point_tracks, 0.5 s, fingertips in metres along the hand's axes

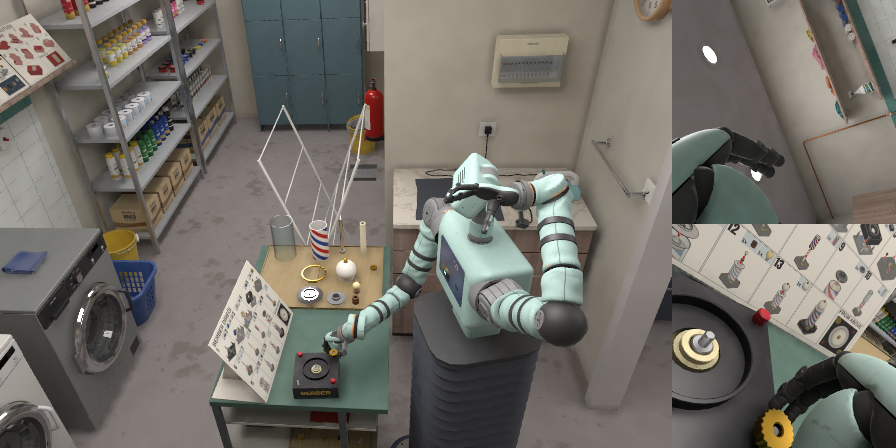R -7 445 1823, 6 82 57, -78 -32 54, 32, tips 12 17 105, 20 61 105, 5 61 106. L 273 -21 1106, -69 59 -41, 71 66 -24, 81, tips 13 10 103, 18 -89 104, 3 -90 105. Base. Camera 2340, -6 -82 -57
0: (330.7, 327.4, 1.754)
1: (338.7, 355.3, 1.809)
2: (327.0, 348.5, 1.837)
3 thumb: (0.012, 0.017, 0.105)
4 index: (0.020, 0.061, 0.105)
5 middle: (0.005, 0.061, 0.106)
10: (498.1, 181.2, 1.155)
11: (484.3, 229.2, 1.093)
12: (447.3, 197.5, 1.118)
13 thumb: (0.013, 0.010, 0.103)
14 index: (0.018, -0.089, 0.104)
15 middle: (0.003, -0.090, 0.105)
base: (0.000, 0.000, 0.000)

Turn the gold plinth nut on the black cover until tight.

0: (330.5, 327.3, 1.755)
1: (339.9, 349.9, 1.829)
2: (325.4, 353.6, 1.820)
3 thumb: (0.013, 0.017, 0.105)
5 middle: (0.005, 0.062, 0.106)
10: (497.9, 180.7, 1.156)
11: (484.0, 228.6, 1.095)
12: (447.1, 197.0, 1.119)
